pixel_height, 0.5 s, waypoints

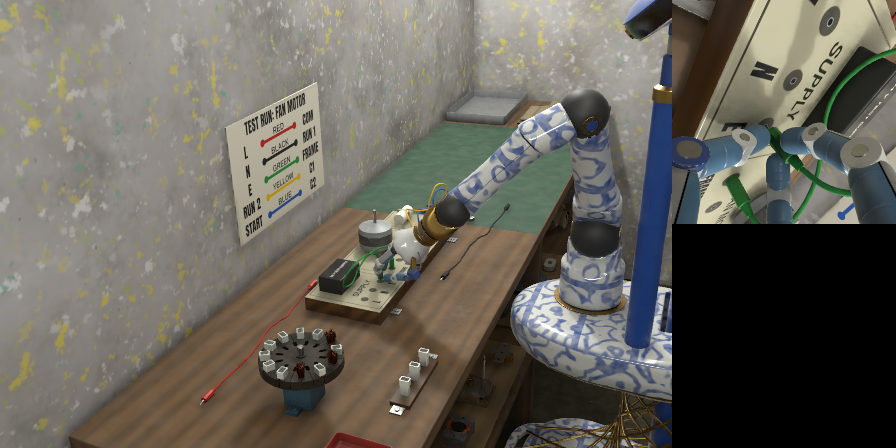R 60 799 1502, -61 71 34, -64 -70 31, 12, tips 0 -20 147, 11 0 143, -11 1 144. Base. Camera 866, -2 41 91, 100 6 0

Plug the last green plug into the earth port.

R381273057500500500495t500499500i482497490m519496489
